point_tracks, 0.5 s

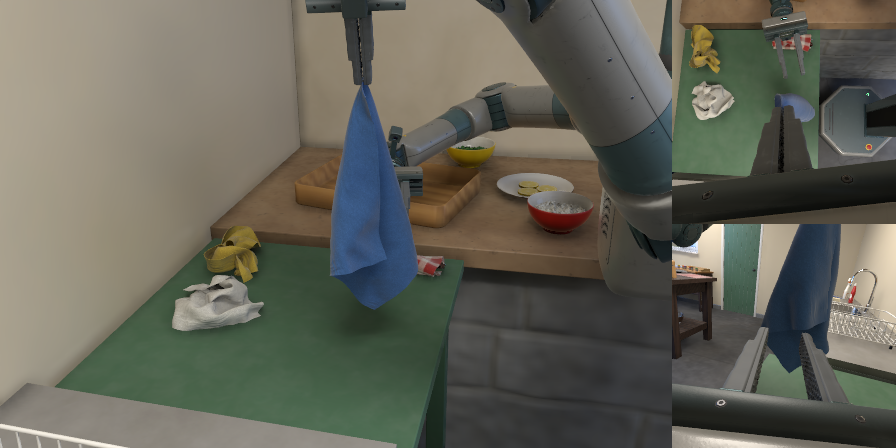R 100 -25 1243, -6 43 -90, -100 1 7, 40. L 39 -219 996, 9 63 77, 99 0 -12, 2. Base. Camera 694, -4 -92 -39
0: (389.1, 184.6, 1.352)
1: (406.3, 209.3, 1.241)
2: (373.4, 209.7, 1.246)
10: (355.9, -0.3, 0.903)
11: (369.4, 72.4, 0.994)
12: (354.1, 72.8, 0.997)
base: (0.000, 0.000, 0.000)

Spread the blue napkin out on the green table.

0: (399.6, 185.9, 1.342)
1: (412.1, 211.2, 1.231)
2: (379.0, 210.6, 1.240)
10: (372.2, -1.7, 0.907)
11: (369.5, 71.3, 1.000)
12: (356.3, 72.5, 0.996)
